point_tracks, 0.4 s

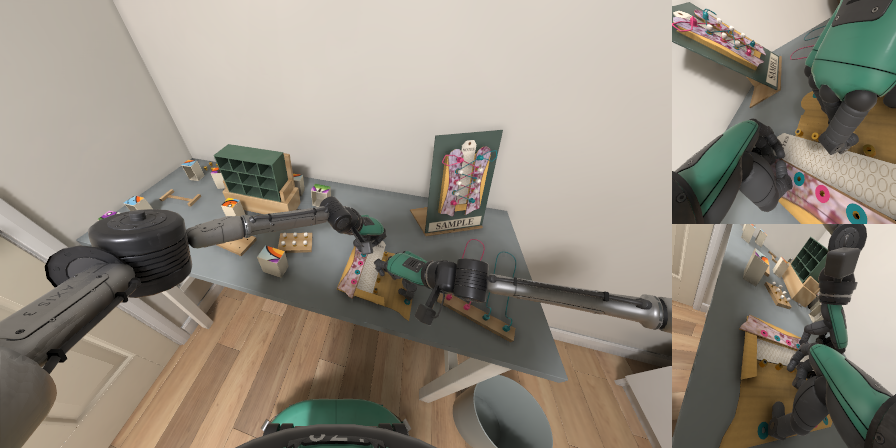R 144 157 591, -8 59 80, -68 -62 39, 31, tips 16 15 108, 16 79 109, 6 43 74, -10 40 66, -21 39 59. L 100 73 675, 2 66 76, -87 39 -31, 0, tips 16 -38 101, 19 -57 104, 6 -43 72, -10 -40 64, -22 -40 59. Base. Head 0 41. Camera 538, 0 -70 -72
0: (404.5, 262.2, 0.495)
1: (397.3, 289.8, 0.581)
2: (382.3, 275.6, 0.601)
3: (0.016, 0.015, 0.108)
4: (0.016, 0.079, 0.109)
5: (0.006, 0.043, 0.074)
6: (-0.010, 0.040, 0.066)
7: (-0.021, 0.039, 0.059)
10: (372.5, 220.7, 0.585)
11: (365.6, 248.5, 0.672)
12: (371.0, 245.7, 0.678)
13: (0.016, -0.038, 0.101)
14: (0.019, -0.057, 0.104)
15: (0.006, -0.043, 0.072)
16: (-0.010, -0.040, 0.064)
17: (-0.022, -0.040, 0.059)
base: (0.000, 0.000, 0.000)
head: (0.000, 0.720)

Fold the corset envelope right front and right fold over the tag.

0: (413.8, 262.0, 0.489)
1: (407.4, 291.8, 0.571)
2: (391.7, 277.1, 0.595)
3: (0.015, 0.014, 0.108)
4: (0.016, 0.080, 0.110)
7: (-0.022, 0.039, 0.059)
10: (370.0, 227.0, 0.601)
11: (363.1, 253.7, 0.687)
12: (369.3, 250.5, 0.695)
13: (0.018, -0.033, 0.106)
14: (0.018, -0.060, 0.108)
17: (-0.021, -0.040, 0.059)
